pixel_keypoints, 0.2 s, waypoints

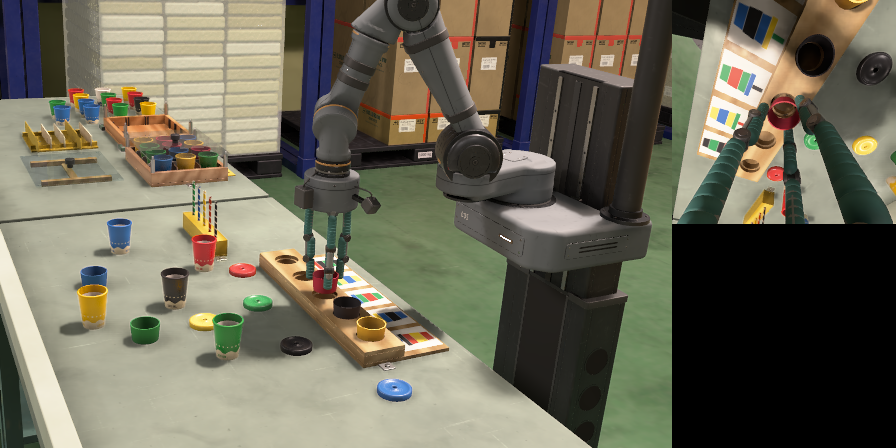R -19 95 1608, -6 94 34, 12 34 -93, 48. Base. Camera 706, 6 -94 -34

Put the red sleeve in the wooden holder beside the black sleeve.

R493487501487567499491587503
